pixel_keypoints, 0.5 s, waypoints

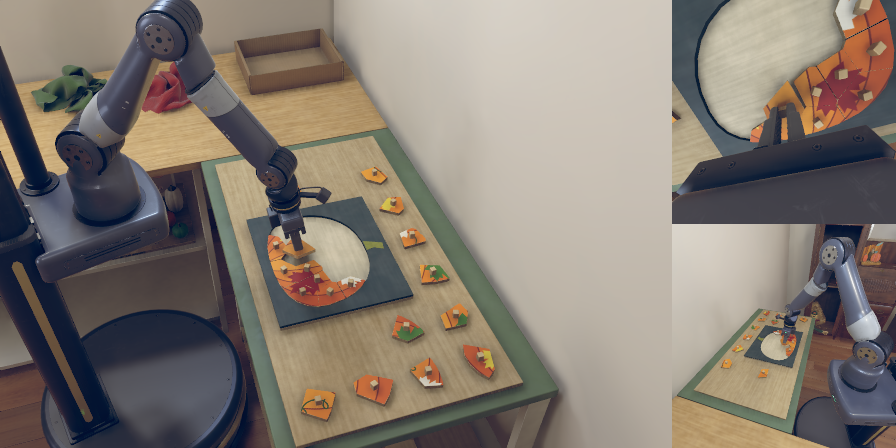R -89 42 1503, 14 70 70, 25 66 -71, 11. Base. Camera 1915, 0 -74 -67

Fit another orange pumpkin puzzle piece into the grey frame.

R449477505459529502461538507 B500500500
